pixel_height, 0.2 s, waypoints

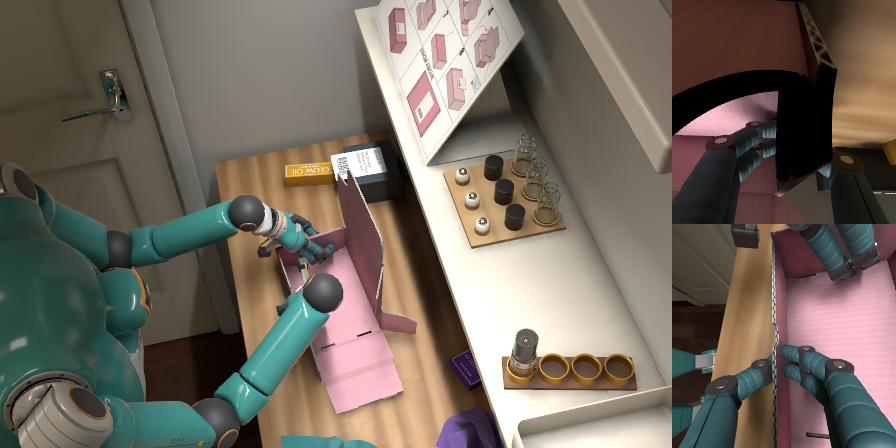R -171 1550 1005, -28 86 43, 94 14 32, 0, tips 0 -9 145, 12 4 144, -12 5 145. L -123 1563 1167, 58 79 20, -31 -1 95, 3, tips 0 10 145, 12 -11 145, -12 -10 145. Base. Camera 1595, -5 79 62, 100 6 0

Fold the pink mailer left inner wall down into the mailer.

R298311032499501500500t500525486i500484492m500484493 L322246030500500501497t500478488i500513494m500518492 B500500500
